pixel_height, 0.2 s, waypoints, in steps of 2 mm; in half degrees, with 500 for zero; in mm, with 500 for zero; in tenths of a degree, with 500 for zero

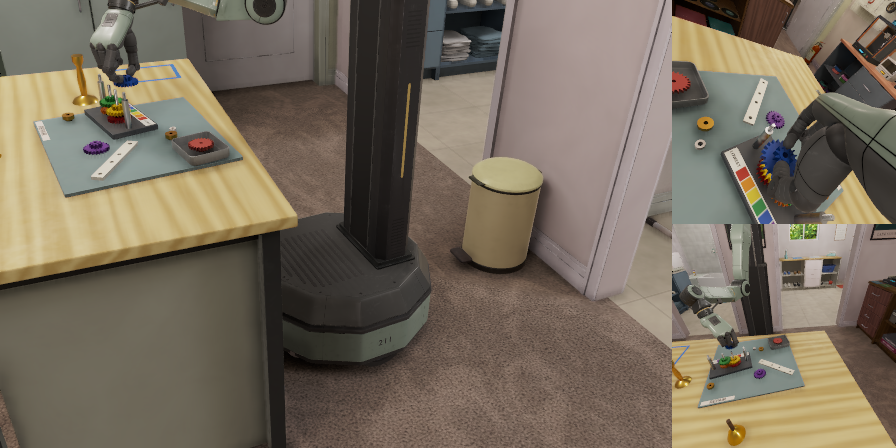R -514 551 1566, 7 100 -2, -35 0 -94, 12, tips 22 34 129, 23 76 131, 8 54 76, -14 51 67. Base. Camera 1418, 1 52 85, 100 -2 0

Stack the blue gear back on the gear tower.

R112082431500495500488t500509496i501490496m500500500r500500500 B500500500
